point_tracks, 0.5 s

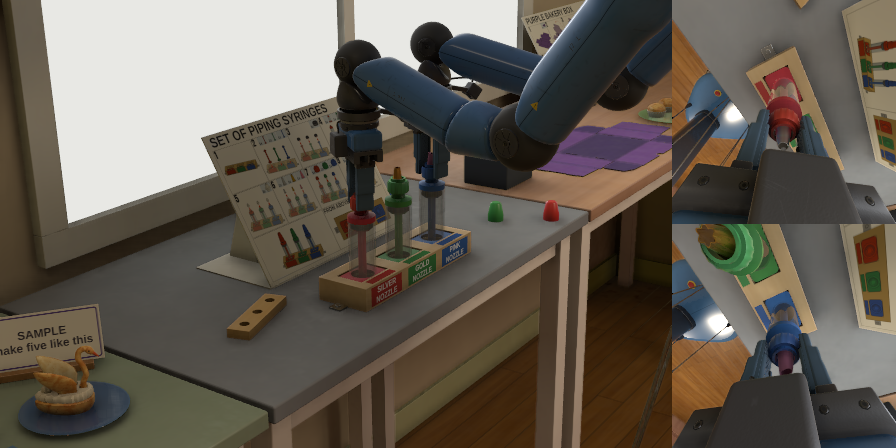R 172 -100 1882, 3 95 33, -63 -24 74, 35. L 41 -41 1724, 3 94 33, -27 -31 91, 35. Base. Camera 1554, -3 -94 -33
0: (430.9, 101.7, 1.843)
1: (441.4, 170.5, 1.862)
2: (420.0, 164.5, 1.903)
10: (358.2, 126.8, 1.684)
11: (354.9, 193.2, 1.749)
12: (364.7, 202.8, 1.699)
base: (0.000, 0.000, 0.000)

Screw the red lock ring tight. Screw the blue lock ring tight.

0: (430.6, 103.0, 1.845)
1: (429.0, 170.2, 1.875)
2: (432.9, 167.2, 1.892)
10: (357.9, 128.4, 1.685)
11: (369.7, 196.4, 1.738)
12: (349.4, 202.7, 1.710)
